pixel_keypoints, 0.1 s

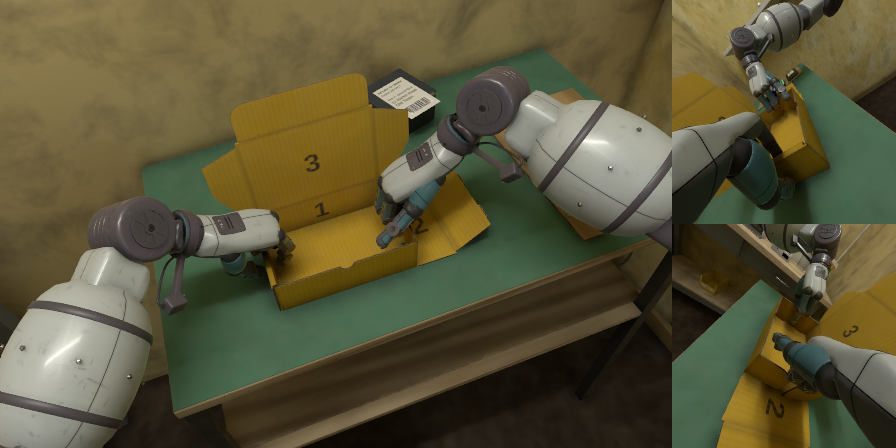R 128 -10 875, 11 54 83, -98 18 2, 0, tips 84 118 98, 32 62 90, 7 62 94. L -108 65 836, 16 44 88, -85 51 -10, 7, tips 21 -38 152, 24 -77 154, 9 -55 76. Base. Camera 710, -10 -63 -77

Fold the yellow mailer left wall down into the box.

R574432512580494510568497510t500500500i501500502m500501502 L412518517426573513442558513t501503501i499497501m499500521 B500500501
